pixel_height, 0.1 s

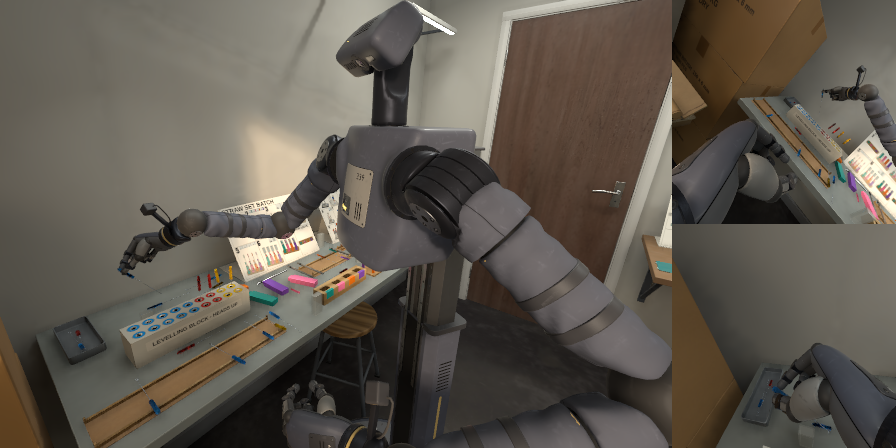R -555 376 733, -53 72 -46, -72 -9 69, 0, tips 15 37 124, 16 58 125, 7 44 72, -10 40 64, -22 40 57. L -51 453 424, -18 24 95, 98 -5 20, 6, tips 15 -32 125, 15 -62 125, 7 -44 74, -10 -40 66, -21 -39 59. Base. Camera 603, 0 32 95, 100 -1 0

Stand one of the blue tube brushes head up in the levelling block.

R121265244477496518500t500502499i500498500m500500500r500500500l500500500 L304388151500500500501t500500500i500500500m500500499r500500500l500500500 B500500500
